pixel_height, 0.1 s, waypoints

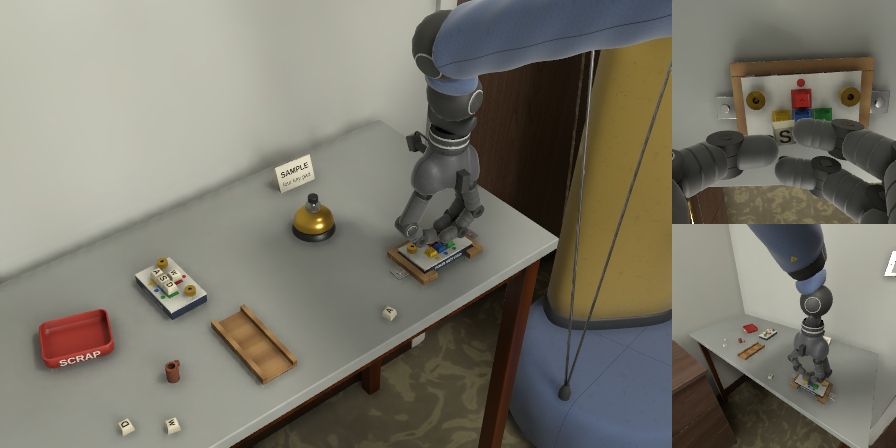R 159 861 1004, -2 100 0, 85 2 52, 3, tips 0 -16 159, 15 15 161, -15 4 158. Camera 919, 0 64 77, 100 0 0

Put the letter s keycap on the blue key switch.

R444236050500507499498t500503498i500492496m500501500
